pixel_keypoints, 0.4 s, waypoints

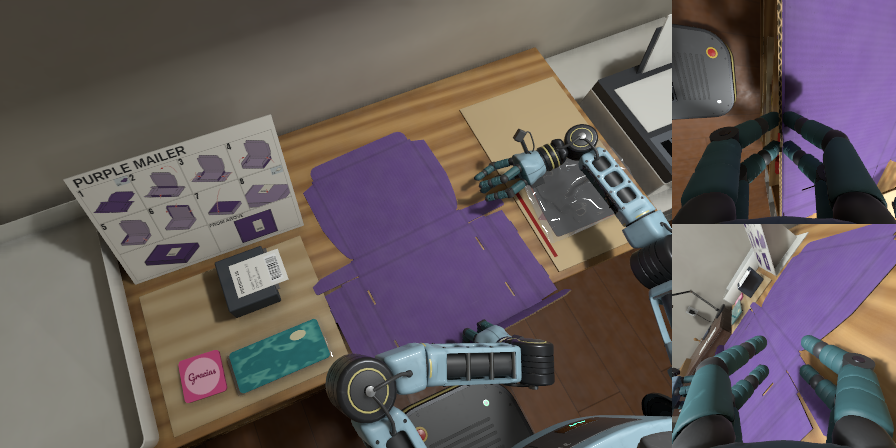R 355 -89 1063, -87 42 27, 8 -42 91, 35, tips 18 -25 131, 19 26 131, -19 26 131, -19 -25 131. L 303 255 972, -13 11 99, -43 -90 4, 0, tips 19 5 130, 19 -10 130, -19 -10 131, -19 5 131. Base. Camera 1030, 0 -38 -93

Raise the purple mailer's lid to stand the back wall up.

R698406496650445503647437498t500500500i500499500m500500500r500499500 L666686491636664492641681491t500482490i500527484m500530482r500473482 B500500500
